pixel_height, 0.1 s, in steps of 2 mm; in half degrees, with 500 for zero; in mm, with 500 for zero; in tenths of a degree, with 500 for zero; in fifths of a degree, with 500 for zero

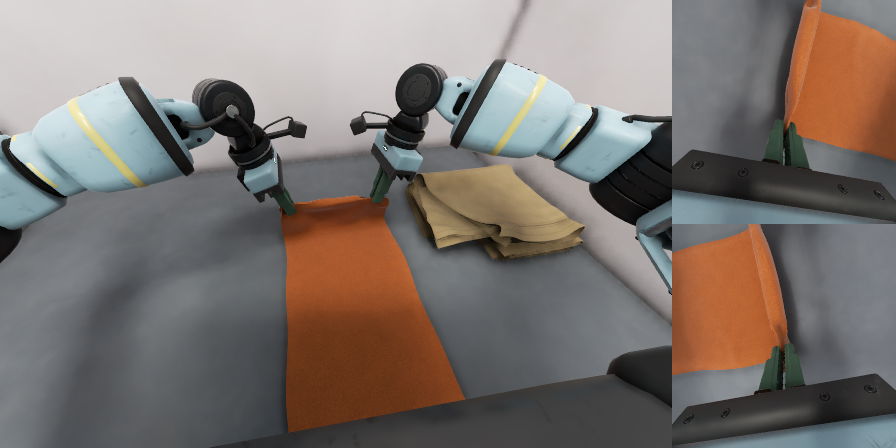R 90 325 377, -23 97 -11, -22 6 97, 5. L -97 324 339, 31 95 1, 21 -6 -98, 5. Base. Head -8 48. Camera 1231, 0 74 67, 100 0 0

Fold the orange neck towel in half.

R382193466503500500495 L287205467503500500495 B500500500
